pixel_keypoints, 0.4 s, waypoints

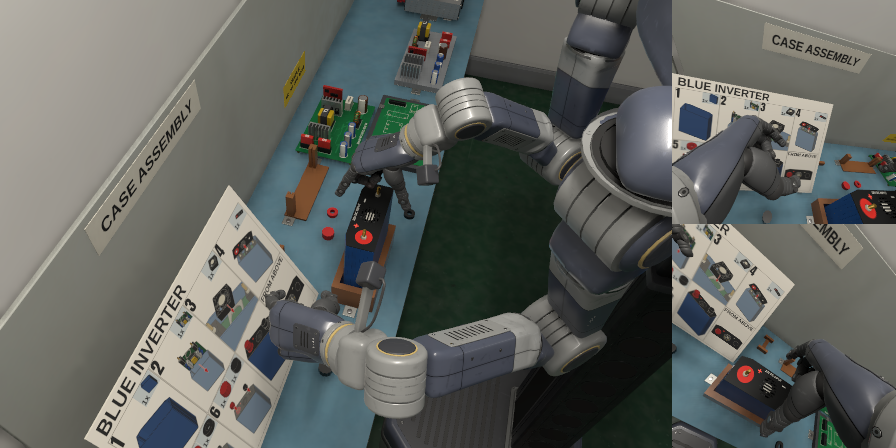R 61 -45 958, -1 62 79, -96 -22 15, 71, tips 15 -12 123, 16 104 124, 7 44 78, -10 41 66, -21 39 60. L -47 103 806, 1 -20 98, 100 3 0, 32, tips 15 -14 124, 15 -79 126, 6 -44 74, -10 -40 66, -22 -39 60. Base. Camera 950, 2 -62 -79

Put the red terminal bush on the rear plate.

R540382499559466500510451498t501509501i500498500m500500497l500500499 L459655500485607500446606500t500500500i500500500m500501499r500500500l500500500 B500500500
